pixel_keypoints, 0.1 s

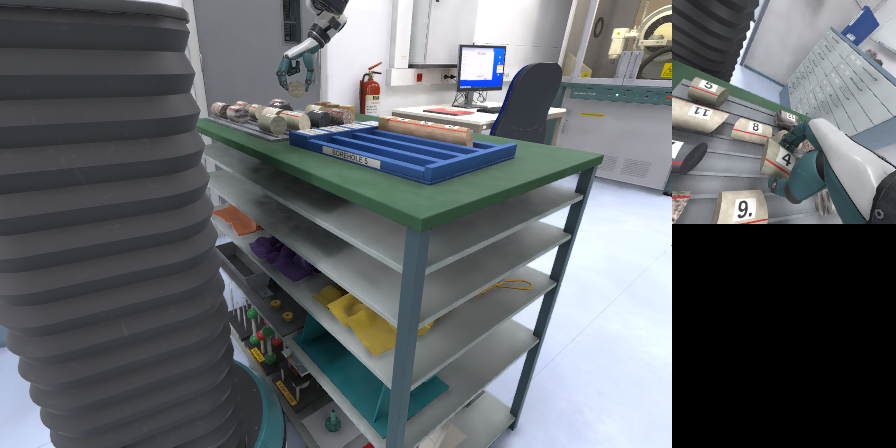R -120 -415 1082, -7 92 38, -97 3 -26, 42, tips 16 19 124, 23 76 125, 6 76 125, -10 41 57, -21 40 52. Base. Camera 1060, 1 -91 -41

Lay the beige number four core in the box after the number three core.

R462226528468292521453290538t502535488i498480495m500482494r500501499l500501499 B500500500
